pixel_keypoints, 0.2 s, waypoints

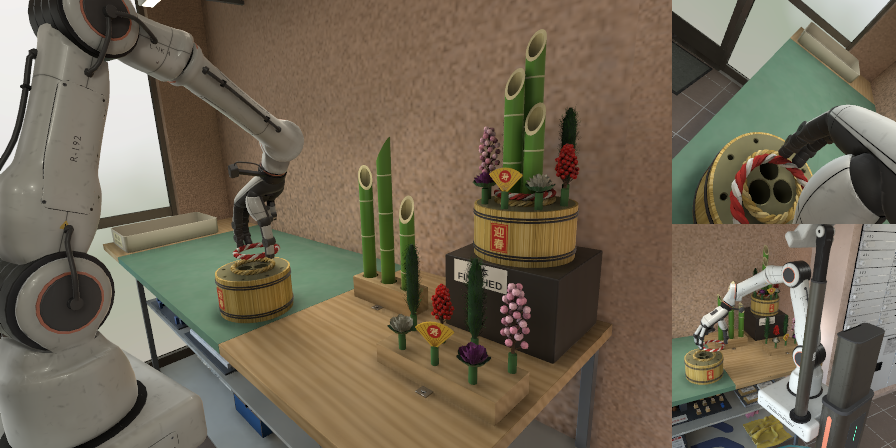R -201 55 1017, 7 97 22, -63 -13 77, 112, tips 21 1 177, 34 134 179, 9 135 178, -14 60 80, -31 59 72. Base. Camera 461, -7 -97 -23

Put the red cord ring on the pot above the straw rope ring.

R410476548427549557404536539t500508500i500498500m500495500r500500500l501500501 B500500500
